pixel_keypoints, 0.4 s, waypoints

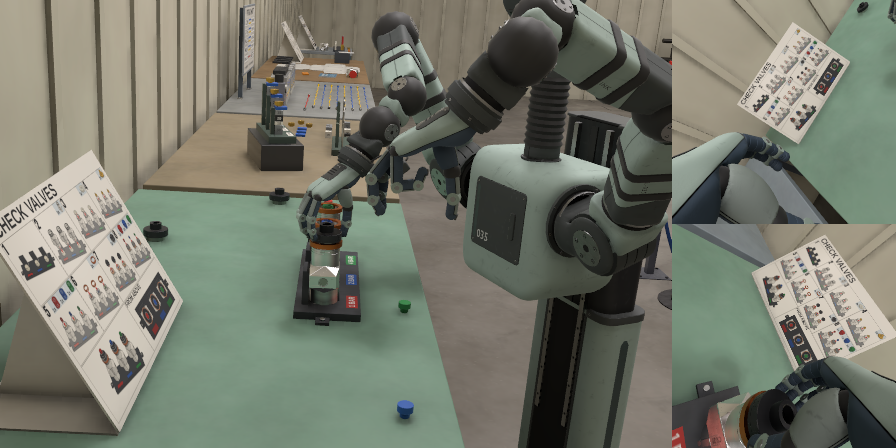R -15 14 1348, -5 96 29, -89 9 -44, 45, tips 13 10 105, 18 66 106, 3 68 105, -11 63 102. L 89 -20 881, -4 96 29, 98 9 -16, 66, tips 13 0 105, 20 -79 106, 5 -78 106, -8 -34 55. Base. Camera 547, 5 -96 -29

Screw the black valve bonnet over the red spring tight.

R493409500502515483475508517t499510499i500495499m500496500r500500500 L586312500615477501542467500t500500500i500500500m500500500r500500500 B500500500
